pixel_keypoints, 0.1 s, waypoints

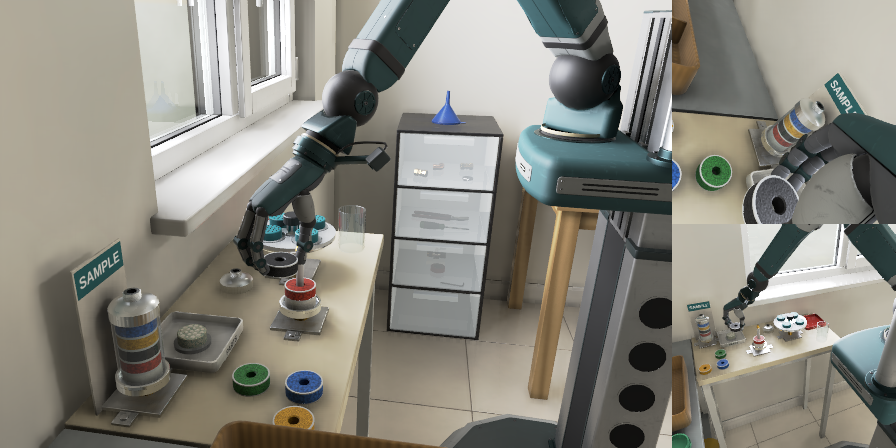R -76 48 740, -3 94 35, -86 16 -49, 42, tips 16 17 124, 22 73 125, 4 74 126. Base. Camera 1281, 1 -93 -36

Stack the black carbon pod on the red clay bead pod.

R458393586475508574445515591t500515497i499492498m500493498 B500500500
